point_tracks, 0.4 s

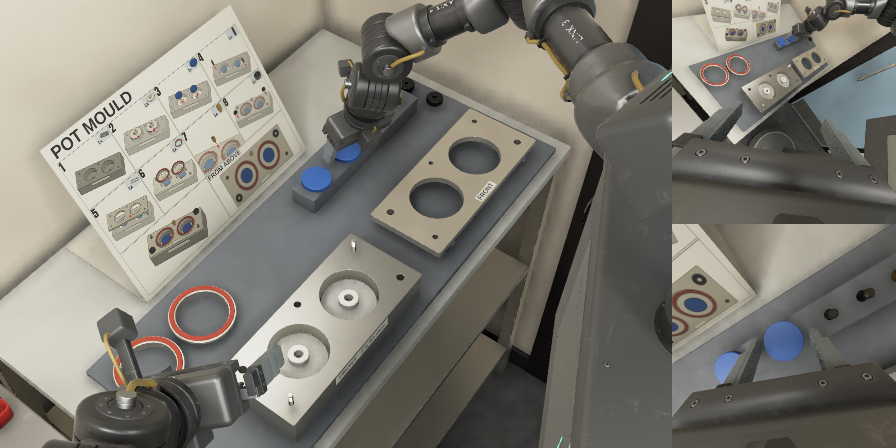R 20 -135 1550, -19 37 91, 82 -45 35, 68. L -117 144 873, 24 -14 96, 94 -21 -26, 110. Base. Camera 2001, -1 -63 -78
0: (361.0, 113.6, 1.441)
1: (325.7, 157.0, 1.535)
2: (366.4, 136.2, 1.566)
10: (166.5, 409.8, 0.758)
11: (277.8, 356.6, 0.856)
12: (159.2, 378.4, 0.890)
base: (0.000, 0.000, 0.000)

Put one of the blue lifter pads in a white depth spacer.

0: (361.1, 113.7, 1.441)
1: (334.8, 152.3, 1.542)
2: (357.5, 140.8, 1.559)
10: (166.4, 410.0, 0.758)
11: (277.7, 356.7, 0.856)
12: (159.2, 378.6, 0.890)
